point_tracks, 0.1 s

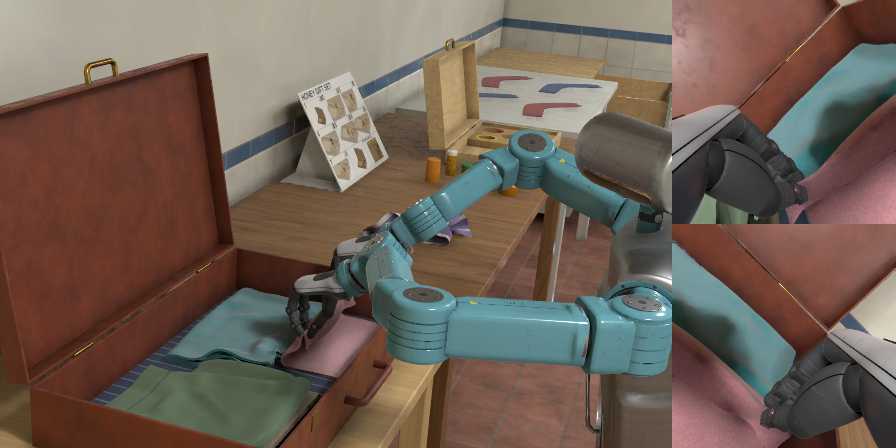R 13 130 1907, -26 88 39, -90 -37 24, 0, tips 16 35 126, 22 51 126, 6 48 124. L -56 186 1739, -26 88 39, 90 37 -25, 0, tips 16 -35 125, 21 -48 125, 8 -50 126. Base. Camera 830, 6 -94 -33
0: (358.4, 235.7, 1.861)
1: (346.5, 291.9, 1.905)
2: (337.2, 287.9, 1.910)
3: (0.016, 0.035, 0.126)
4: (0.022, 0.051, 0.126)
5: (0.006, 0.048, 0.124)
10: (320.7, 269.1, 1.692)
11: (308.7, 329.8, 1.737)
12: (298.7, 325.4, 1.742)
13: (0.016, -0.035, 0.125)
14: (0.021, -0.048, 0.125)
15: (0.008, -0.050, 0.126)
base: (0.000, 0.000, 0.000)

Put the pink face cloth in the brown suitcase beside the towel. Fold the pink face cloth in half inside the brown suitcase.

0: (361.0, 237.5, 1.860)
1: (352.2, 294.6, 1.902)
2: (342.8, 291.2, 1.908)
3: (0.020, 0.074, 0.107)
4: (0.018, 0.026, 0.113)
5: (0.005, 0.040, 0.119)
10: (323.6, 271.0, 1.692)
11: (315.0, 332.8, 1.735)
12: (304.8, 328.9, 1.740)
13: (0.020, -0.071, 0.107)
14: (0.018, -0.026, 0.113)
15: (0.005, -0.039, 0.119)
